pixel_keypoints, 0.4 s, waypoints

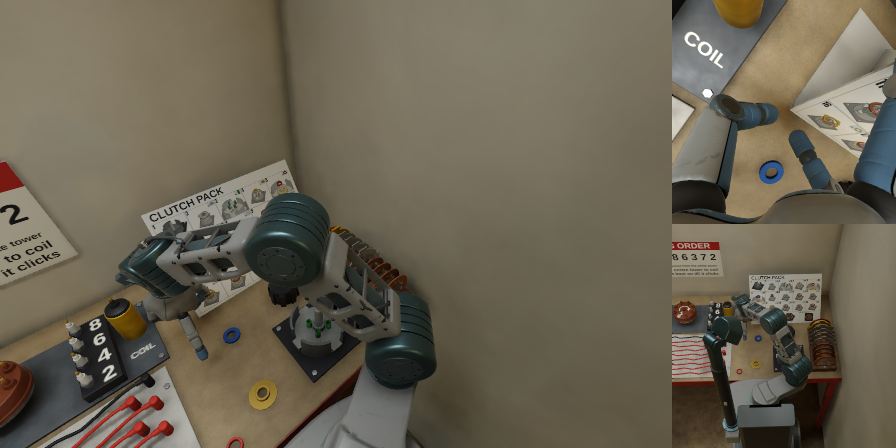R -368 208 722, -20 54 82, 81 -38 45, 23, tips 0 -21 157, 125 0 137, 0 21 157, -124 0 138. Base. Camera 1568, 0 -77 -64

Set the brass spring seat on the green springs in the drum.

R334605478339636483355624479t500501500i499500501m500500500r501500501 B500500500
